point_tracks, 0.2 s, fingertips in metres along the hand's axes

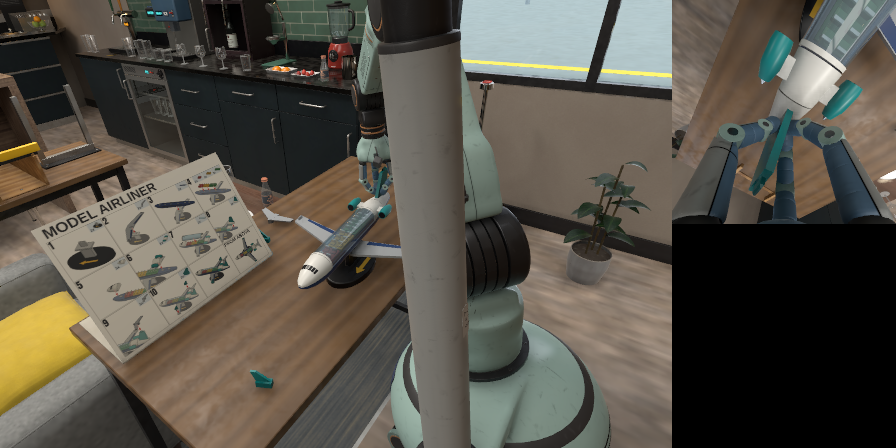R 111 -93 1042, 13 84 52, -86 -16 49, 4, tips 0 -13 147, 6 6 145, -6 6 145. Base. Camera 631, -5 -84 -54
0: (373.3, 145.3, 0.980)
1: (381.1, 188.7, 1.037)
2: (372.9, 187.6, 1.048)
3 thumb: (0.000, -0.013, 0.147)
4 index: (0.006, 0.006, 0.145)
5 middle: (-0.006, 0.006, 0.145)
base: (0.000, 0.000, 0.000)

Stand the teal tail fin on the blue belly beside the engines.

0: (373.3, 145.2, 0.980)
1: (381.0, 188.6, 1.037)
2: (373.1, 187.5, 1.048)
3 thumb: (0.000, -0.015, 0.147)
4 index: (0.007, 0.006, 0.145)
